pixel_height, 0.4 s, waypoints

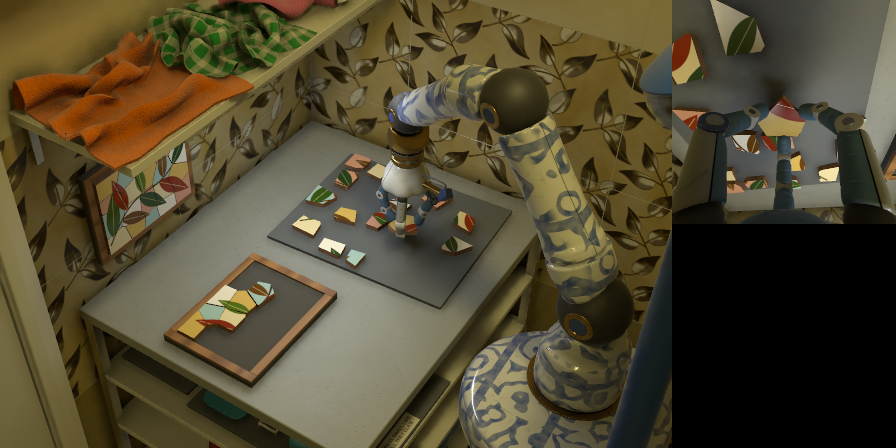R 120 1150 1356, 0 100 1, -95 1 -31, 40, tips 0 -29 147, 24 14 147, -25 14 147. Base. Camera 1206, -1 65 76, 100 1 0

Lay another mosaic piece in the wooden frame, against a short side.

R334247069499519501485t500505498i493496497m507496498 B500500500
